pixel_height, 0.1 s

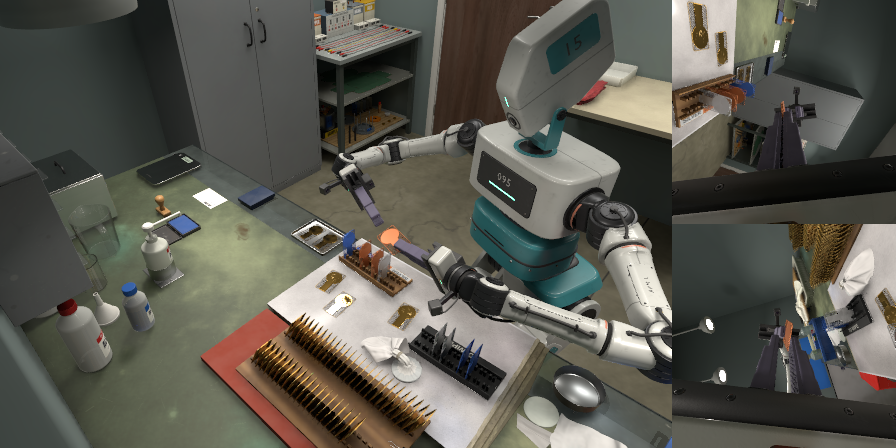R 83 696 943, 30 5 -95, 38 91 17, 16. L 135 700 832, -55 18 81, -42 -90 -9, 1. Base. Camera 942, -2 60 80, 100 3 0

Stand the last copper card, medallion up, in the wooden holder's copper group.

R375217246500500500500 L399243246509500504499 B500500500
